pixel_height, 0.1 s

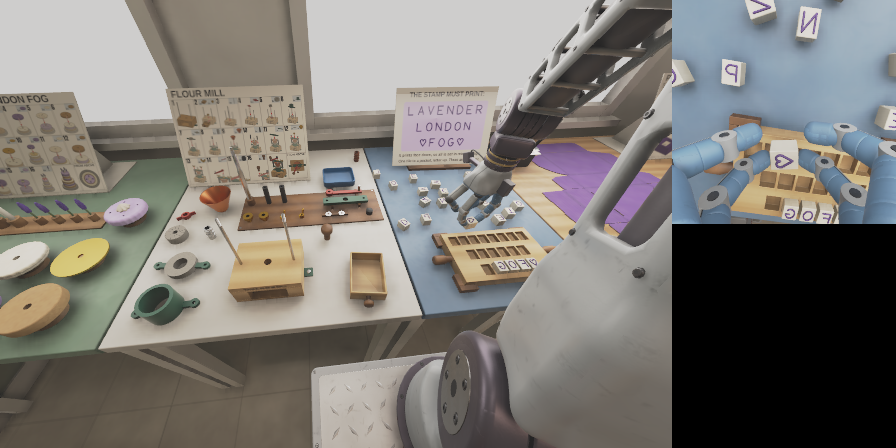R 342 412 415, -1 100 0, 96 1 29, 33, tips 18 -25 131, 18 24 131, -18 20 148, -18 -20 147. Base. Camera 489, 0 73 68, 100 0 0

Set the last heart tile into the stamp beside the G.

R475221077498549500501t500500500i500500500m500493498r500507498 B500500500
